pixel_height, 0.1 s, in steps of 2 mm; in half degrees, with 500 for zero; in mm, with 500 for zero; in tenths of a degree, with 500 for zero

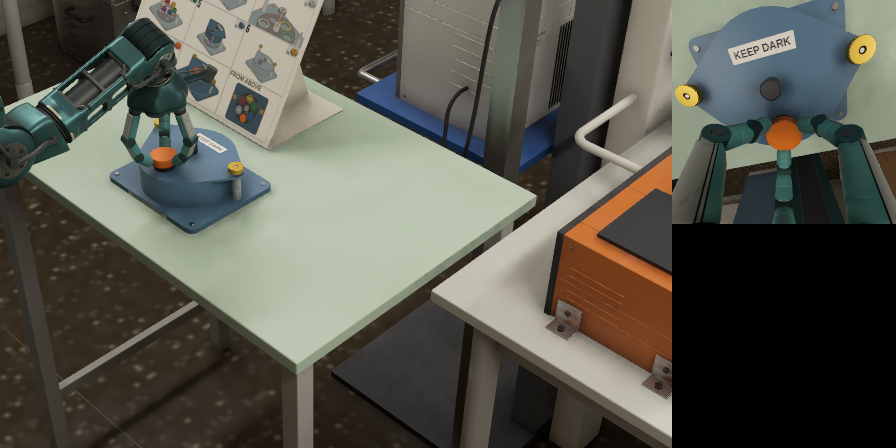R -264 1013 1491, 0 100 0, 3 0 -100, 36, tips 0 -26 152, 22 13 152, -24 14 152. Base. Camera 1979, 1 61 79, 100 -1 0

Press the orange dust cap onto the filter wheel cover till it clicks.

R162155480500500500485t500515494i482489491m519489491 B500500500
